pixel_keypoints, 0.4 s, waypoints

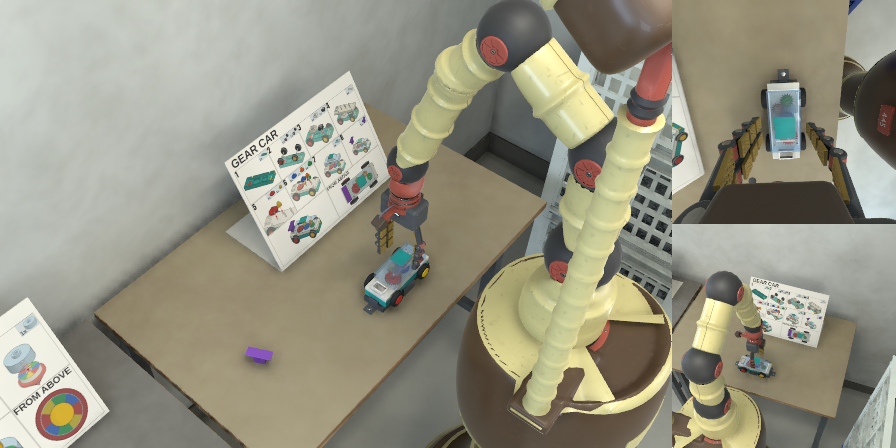R 143 63 1726, 1 66 75, 76 48 -44, 72. Base. Camera 1446, -1 -66 -75

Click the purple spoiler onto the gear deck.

R511523459492564460532591462 B500500500
